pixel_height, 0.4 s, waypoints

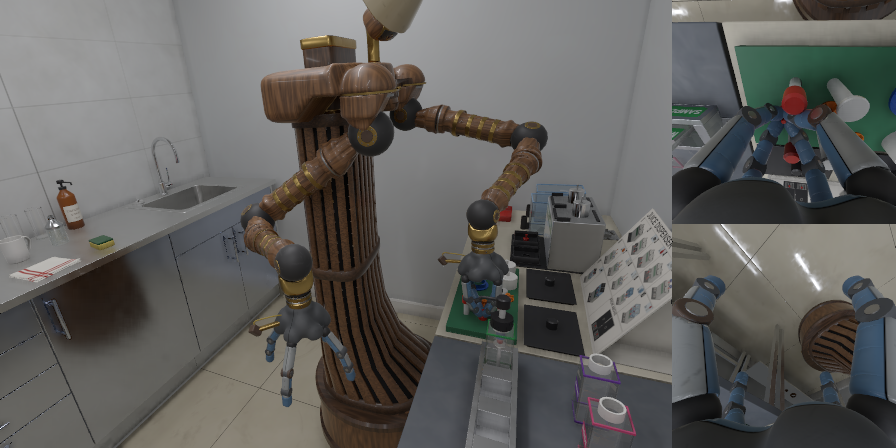R -125 639 722, 0 100 0, 37 0 93, 195, tips 0 -110 179, 109 0 179, 0 109 179, -109 0 179. L 366 643 900, 2 99 -10, -33 10 94, 3, tips 0 11 179, 12 0 180, 0 -12 179, -12 1 179. Base. Camera 695, -3 36 93, 100 9 0

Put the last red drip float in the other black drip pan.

R307364056500500500500t500500500i500500500m500500500r500500500 L483294097500499500497t500492495i486500492m500511493r513500493 B500500500
